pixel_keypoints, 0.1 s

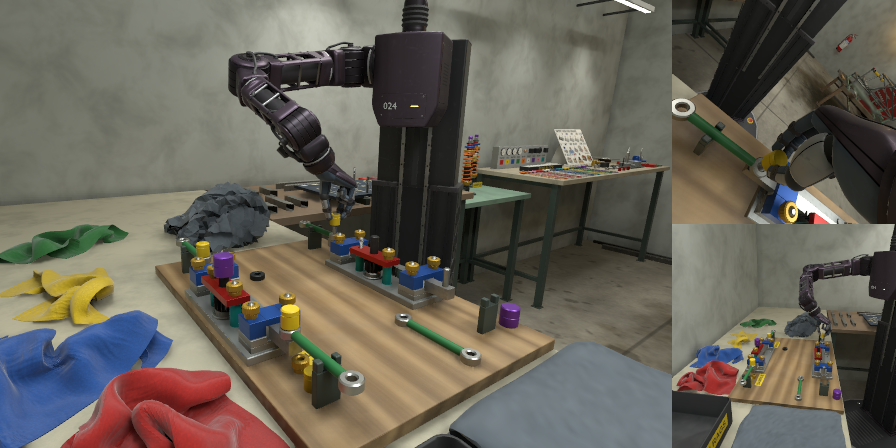R -1 -21 895, -3 97 24, 81 -12 58, 14, tips 12 24 104, 20 51 106, 5 51 105, -8 35 47, -18 35 43. Base. Camera 319, 3 -97 -25

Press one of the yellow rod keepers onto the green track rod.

R500402501494487506502486497t504523492i498486495m500492496r500499501l500500500 B500500500
